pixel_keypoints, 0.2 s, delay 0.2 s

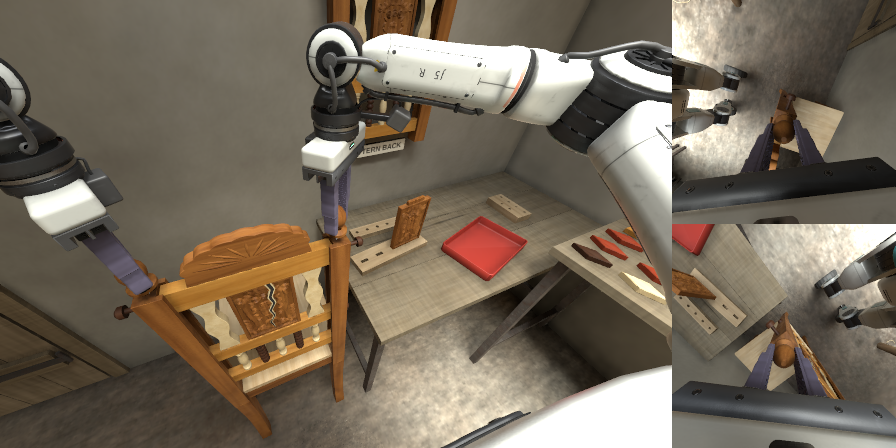R 1 -6 462, 0 75 66, -41 60 -68, 35. L -305 78 370, 0 75 66, -76 -43 48, 36. Base. Head -20 41. Camera 697, 0 -75 -66

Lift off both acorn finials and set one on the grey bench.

R535385501536467488522484515 L203469425266558437276583448 B500500500
